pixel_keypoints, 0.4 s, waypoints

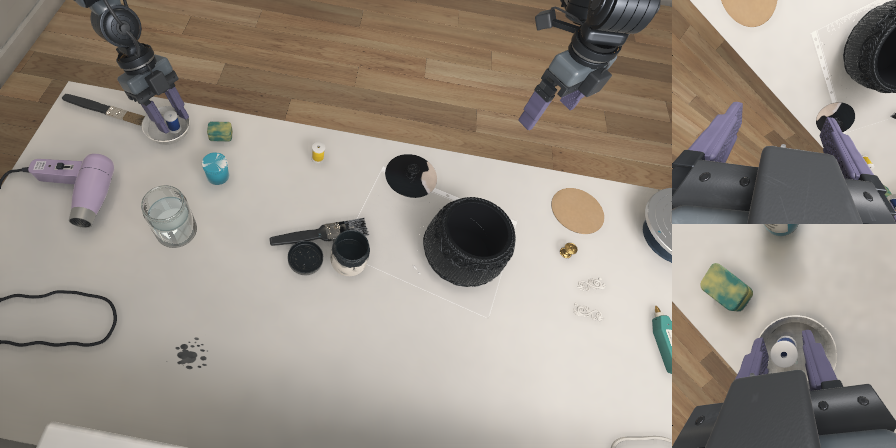R -349 -222 963, 22 66 72, -64 65 -40, 42. L 380 -203 806, -8 48 87, -86 42 -30, 94. Base. Camera 799, 8 -48 -88

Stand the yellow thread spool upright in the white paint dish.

R313242449356307462327339451 L748248500 B500500500
